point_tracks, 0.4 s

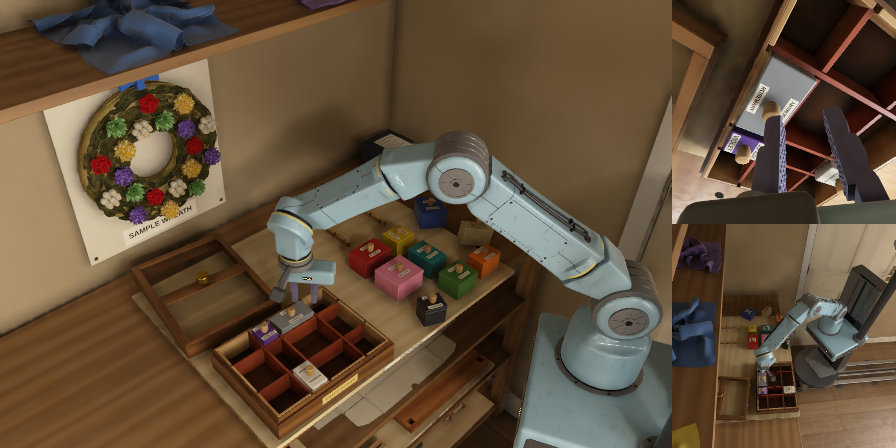R -79 148 1288, 0 80 61, 99 7 -9, 28. Camera 1015, 0 -80 -60
0: (294.4, 250.0, 1.215)
1: (285.4, 293.6, 1.290)
2: (308.4, 295.4, 1.286)

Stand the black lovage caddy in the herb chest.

0: (353.2, 240.1, 1.221)
1: (341.2, 286.1, 1.291)
2: (363.8, 284.2, 1.295)
